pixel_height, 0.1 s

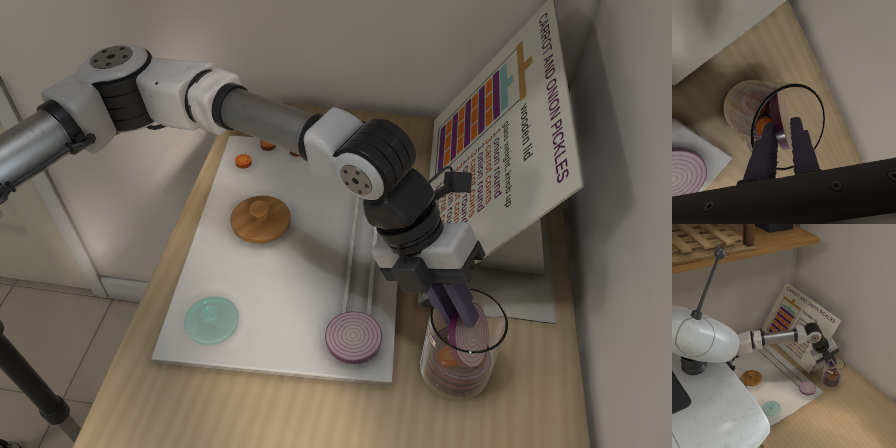R 142 595 387, 47 84 -28, 71 -55 -44, 15. Base. Camera 717, 0 75 66, 100 1 0

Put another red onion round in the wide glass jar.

R456306133502500502507
